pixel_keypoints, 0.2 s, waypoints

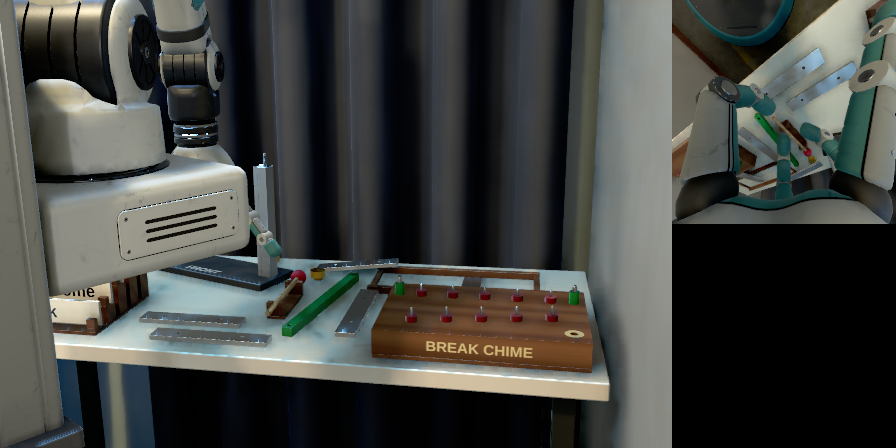R -183 35 1136, 3 97 26, 22 -26 94, 41, tips 0 -29 132, 112 -37 130, 17 23 133, -17 23 133, -113 -36 129. Base. Camera 448, -2 -97 -25

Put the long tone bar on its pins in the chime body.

R366472513363606511380583514t500500500i501499499m500500500r500500500l500500500 B499500500
